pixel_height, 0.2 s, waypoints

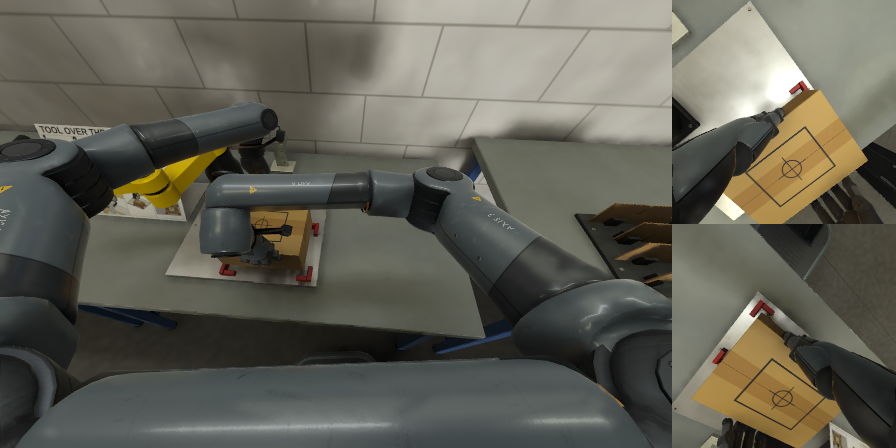R -181 480 321, -2 43 90, -18 89 -42, 28, tips 60 103 74, 33 143 96, 6 152 102, -22 143 98. L -199 472 382, -4 42 -91, -8 -91 -41, 28, tips 58 -103 74, 33 -142 97, 6 -153 101, -22 -144 97. Base. Head -2 55. Camera 657, 0 82 57, 100 0 0

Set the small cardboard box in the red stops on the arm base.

R268225165507499502485t498500501i499494506m500493507r500497503 L263216170489499498485i499511510m500516514r502512512 E501500
